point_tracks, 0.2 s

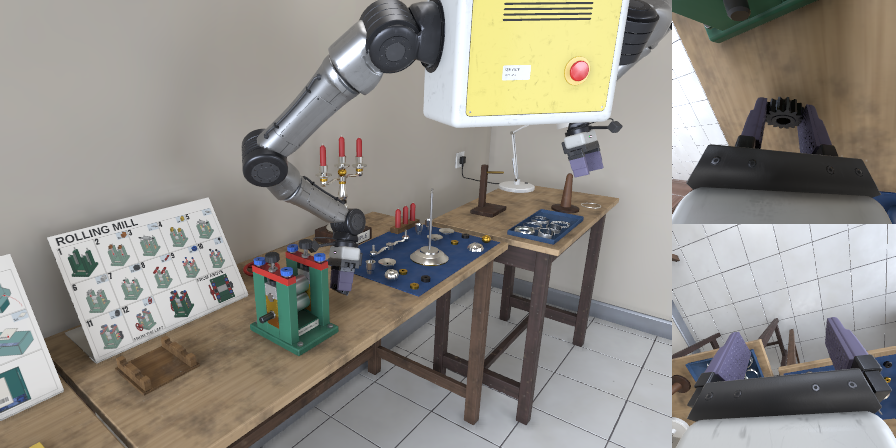R 715 -156 1341, 28 96 4, -73 24 -64, 94. L 13 165 1273, -11 99 -8, -37 3 93, 40. Base. Camera 625, -2 -95 -32
0: (576.6, 126.8, 1.336)
1: (595.0, 164.7, 1.378)
2: (579.4, 171.2, 1.305)
10: (344.7, 240.0, 1.283)
11: (335.6, 283.4, 1.301)
12: (344.2, 285.4, 1.245)
base: (0.000, 0.000, 0.000)

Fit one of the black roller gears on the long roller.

0: (576.6, 126.8, 1.336)
1: (595.0, 164.6, 1.377)
2: (579.4, 171.2, 1.304)
10: (347.4, 240.5, 1.287)
11: (334.0, 283.5, 1.289)
12: (342.8, 284.6, 1.244)
